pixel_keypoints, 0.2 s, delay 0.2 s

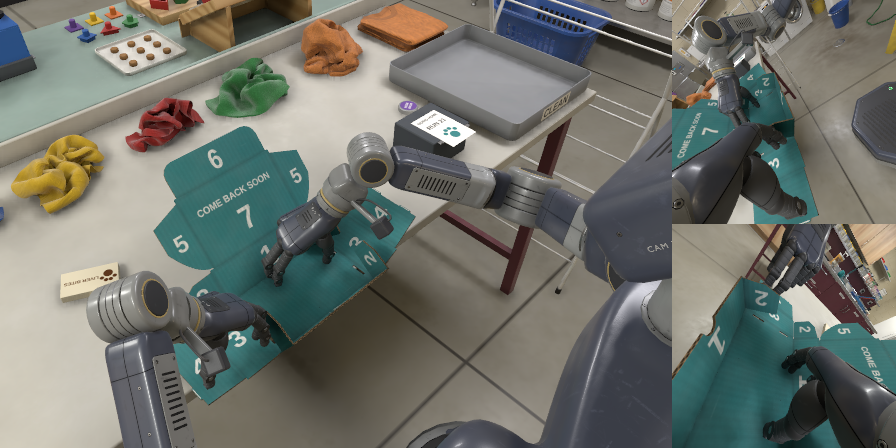R -59 76 985, -8 63 77, -89 30 -33, 81, tips 14 -1 124, 23 95 125, 7 96 126, -10 41 65, -21 40 58. L -145 192 815, -2 74 68, -64 51 -58, 84, tips 15 3 124, 24 -96 126, 6 -96 125, -10 -41 66, -22 -40 60. Base. Camera 1555, 0 -72 -69

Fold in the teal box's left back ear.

R468505509491556507442583509t502500500i501500500m500500500r500500500l500500499 L350604512331718512389649514t500501500i500499500m500499500r500500500l500500500 B500500500
